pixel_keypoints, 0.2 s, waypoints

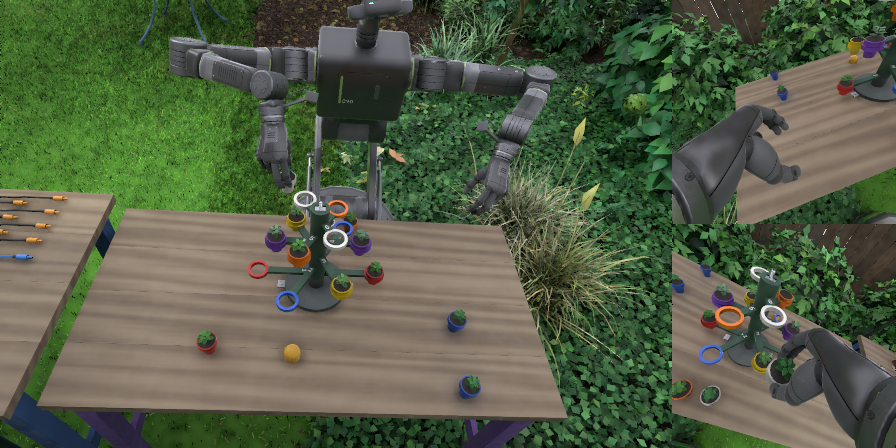R -125 -123 1086, 14 67 73, -7 74 -67, 41, tips 15 18 124, 24 74 125, 7 74 125, -10 42 56, -22 42 51. L 377 -67 1195, -49 59 65, -1 -74 67, 61, tips 15 -9 125, 24 -84 126, 6 -84 126, -10 -40 66, -21 -39 60. Base. Camera 998, 7 -67 -74

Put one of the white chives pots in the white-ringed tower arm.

R444351446457406444453423453t501512498i500494498m500494498r500501500l501499500 L663421500629447503635480498t500500500i500500500m500500500r500500500l500500500 B500500500
